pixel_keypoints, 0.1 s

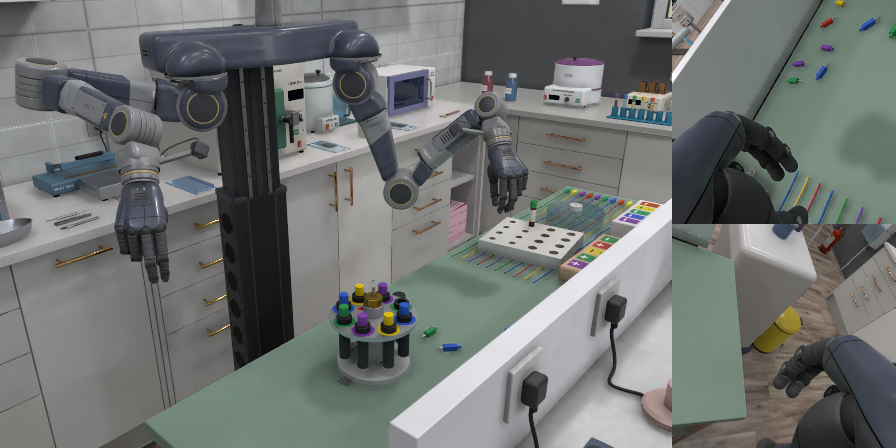R -291 70 994, 3 93 38, 23 36 -90, 45, tips 15 17 124, 24 77 125, 7 77 126, -10 40 66, -21 39 60. L 390 -47 1437, 2 93 37, -20 -36 91, 29, tips 15 -24 125, 24 -69 126, 7 -69 126, -10 -40 66, -21 -39 60. Base. Camera 677, -2 -93 -38

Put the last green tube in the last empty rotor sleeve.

R314460500325549502323576498t500500500m500500500r500500500l500500500 L674392528665457530676468527t500500500r500500500l500500500 B500500500
